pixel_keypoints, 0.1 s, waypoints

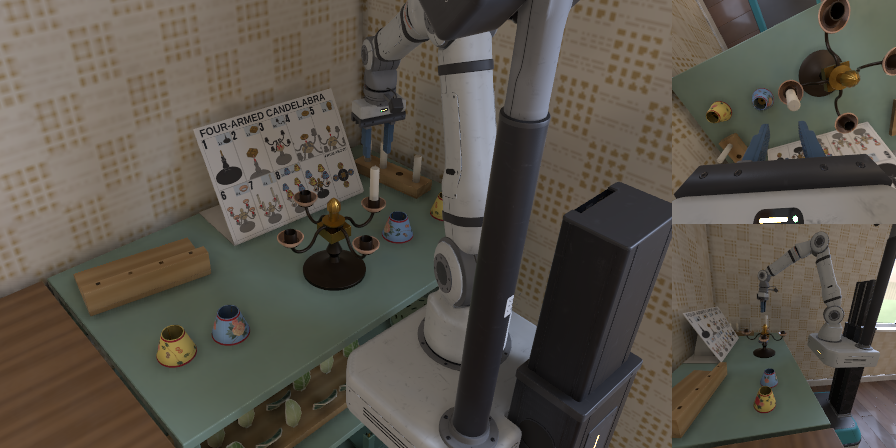R 93 -169 1418, -1 82 57, -91 23 -34, 41. Base. Camera 928, -1 -83 -56

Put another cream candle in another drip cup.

R544311524554379523529387521 B501500500
